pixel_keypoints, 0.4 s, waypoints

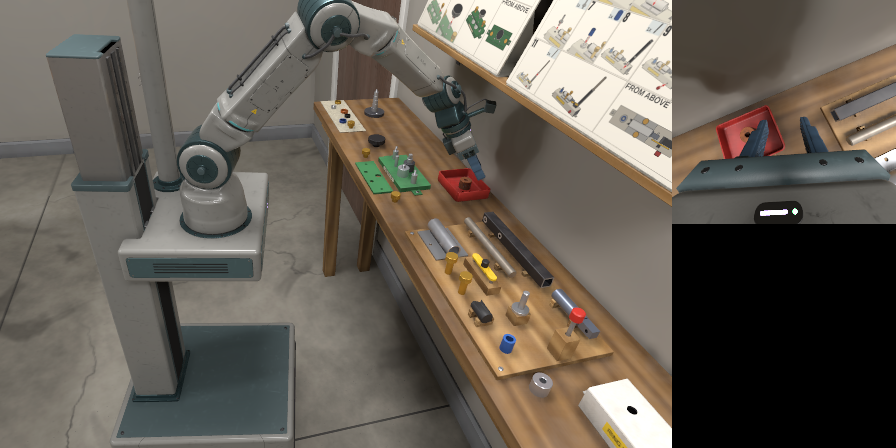R 356 -138 1211, 52 72 47, -7 58 -81, 46. Base. Camera 679, 6 -81 -58

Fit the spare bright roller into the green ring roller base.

R636394394655452390654474387
